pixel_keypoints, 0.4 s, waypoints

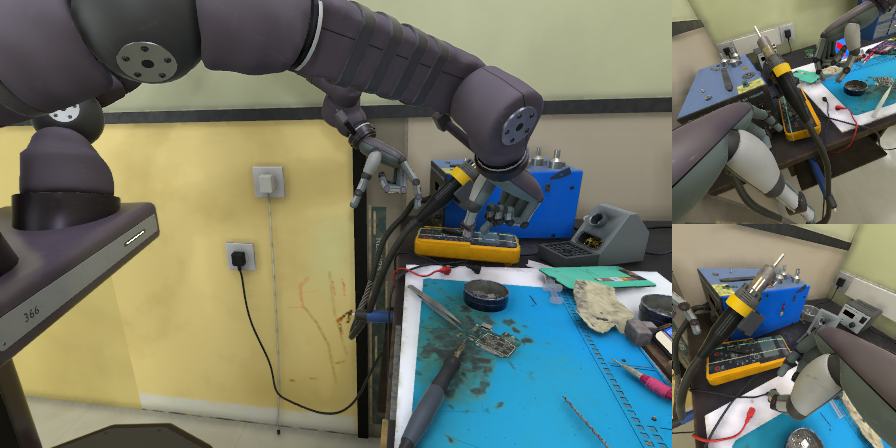R 233 9 652, -17 76 63, 86 -20 47, 11, tips 15 22 139, 15 61 140, 7 35 79, -9 32 70, -22 32 62. L 106 -43 848, -4 100 -8, -99 -2 17, 82, tips 15 25 137, 15 -109 141, 7 -35 80, -9 -32 70, -22 -31 62. Camera 477, -3 -95 -32

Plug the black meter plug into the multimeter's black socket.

R671448524631538521646531524t500499500i500501500m500500500r500500500l500500500 L552390501525472502575473501t500500500i501500500m500500500r500500500l500500500
